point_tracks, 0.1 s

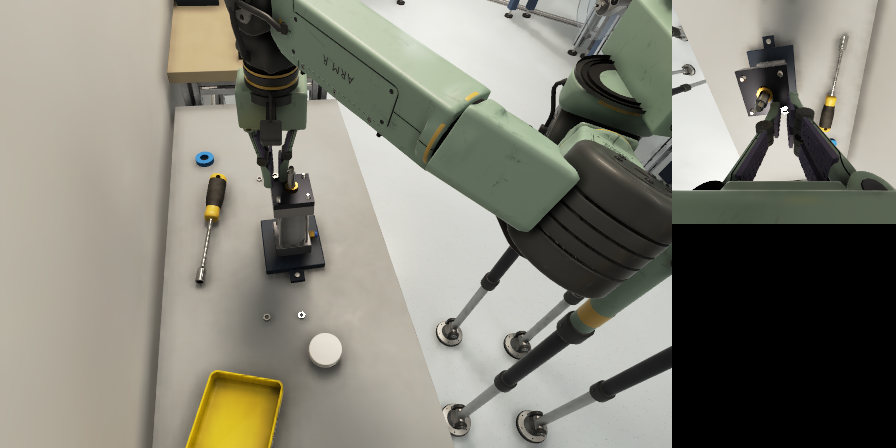R -89 -80 590, -9 62 78, -99 0 -11, 7. Base. Camera 584, 8 -62 -78
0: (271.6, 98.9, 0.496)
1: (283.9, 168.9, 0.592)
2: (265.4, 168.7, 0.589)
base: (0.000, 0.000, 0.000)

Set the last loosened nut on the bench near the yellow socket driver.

0: (271.1, 97.2, 0.494)
1: (282.8, 166.4, 0.591)
2: (266.3, 168.5, 0.586)
